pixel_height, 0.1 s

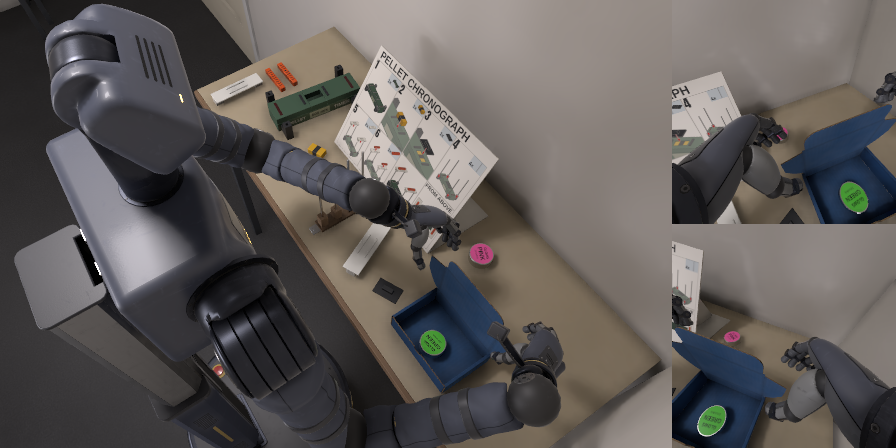R 284 961 306, -23 91 35, 84 0 54, 66, tips 15 6 124, 21 87 126, 4 87 125, -12 88 122, -27 90 109. L 164 961 495, 22 91 -36, -85 -1 -53, 66, tips 15 -6 125, 21 -87 125, 4 -87 125, -12 -88 122, -28 -89 109. Base. Camera 1146, -4 86 51, 100 4 0

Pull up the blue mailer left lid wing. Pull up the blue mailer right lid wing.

R512343185500500500501t500500500i500500500m500500500r500500500l500500501 L436253183501500500501t500500500i500499500m500500500r500500500l500500500
